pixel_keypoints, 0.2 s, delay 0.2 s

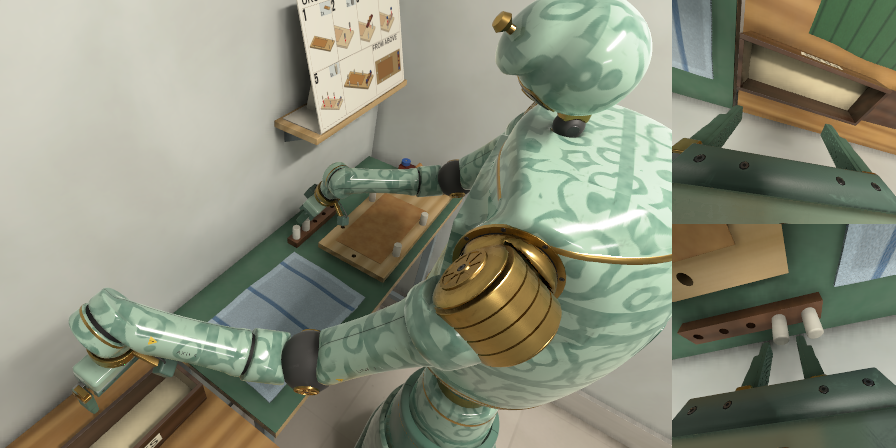R -88 -24 1231, -48 42 77, -56 53 -63, 34. L -367 262 727, -28 62 73, -49 56 -66, 110. Base. Camera 882, 6 -74 -67

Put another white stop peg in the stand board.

R488467514 L280683500
